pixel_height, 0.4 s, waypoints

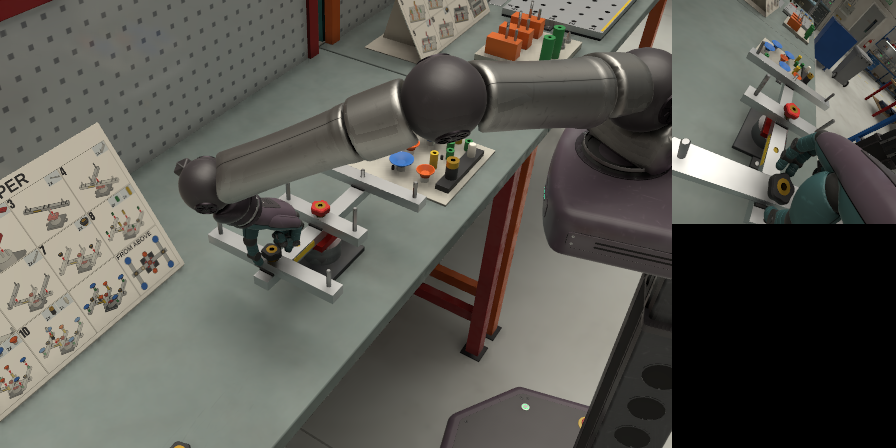R -110 788 846, 0 100 -1, 72 1 70, 42, tips 15 19 125, 24 75 125, 6 76 125, -10 41 64, -22 39 57. Base. Camera 909, 0 65 76, 100 0 0

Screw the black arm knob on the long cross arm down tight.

R271249122501382500499t500500500i500500500m500500500r500500501l501500503 B500500500
